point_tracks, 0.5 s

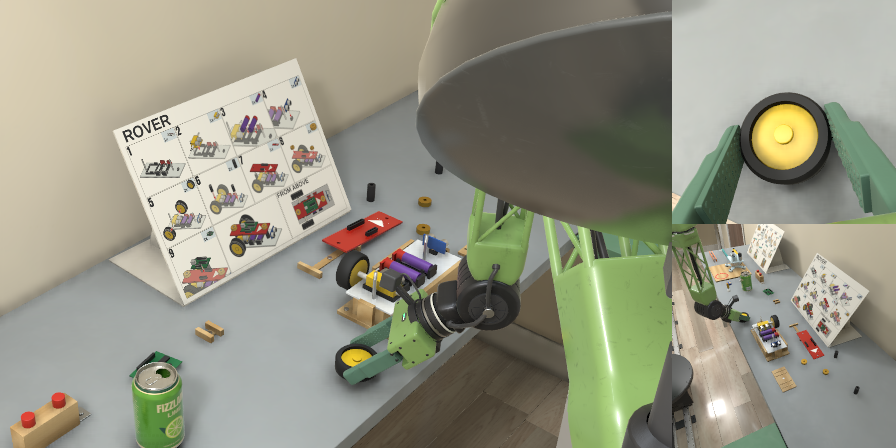R 26 204 1510, -76 47 44, 15 -53 84, 63. Base. Camera 1794, 4 -85 -53
0: (417.2, 325.4, 1.458)
1: (348.8, 378.4, 1.476)
2: (356.5, 342.7, 1.545)
base: (0.000, 0.000, 0.000)

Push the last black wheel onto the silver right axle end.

0: (431.4, 302.4, 1.452)
1: (378.7, 365.1, 1.489)
2: (365.3, 322.6, 1.529)
